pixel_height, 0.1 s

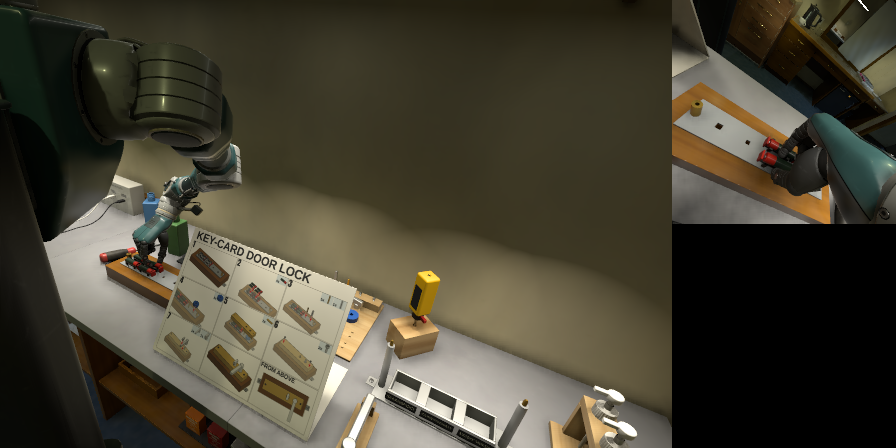R -477 568 817, -2 100 -6, -50 -7 -86, 8, tips 14 29 125, 16 60 125, 7 45 63, -10 43 56, -22 42 51. Base. Camera 637, 5 42 90, 99 -11 0

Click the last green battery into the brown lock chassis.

R153260071502499499502t500500500i499506501m500500500r500499500l501499501 B500500500
